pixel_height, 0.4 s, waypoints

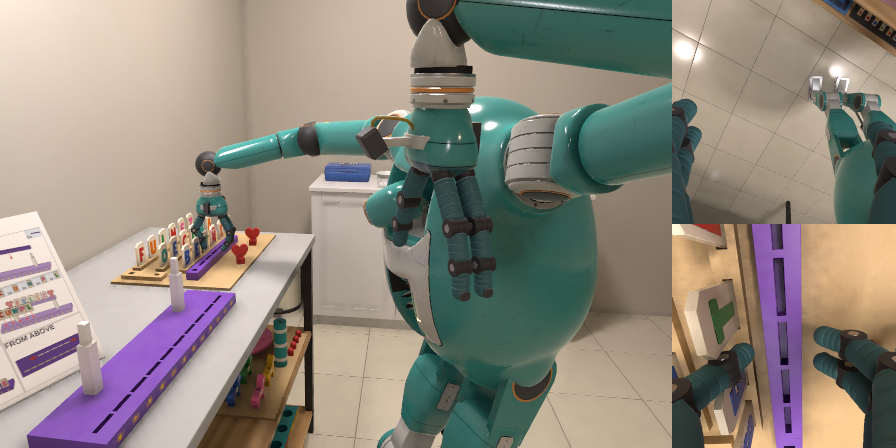R -352 436 1313, 0 100 -1, 99 0 -12, 46, tips 0 -32 145, 12 31 146, -12 31 147. L 98 162 458, 0 100 0, -31 0 95, 126, tips 0 75 145, 12 -74 147, -12 -74 147. Base. Camera 488, 0 27 96, 100 0 0

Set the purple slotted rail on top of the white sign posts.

R214250032500500500484t500509500i500492500m500492500 B500500500
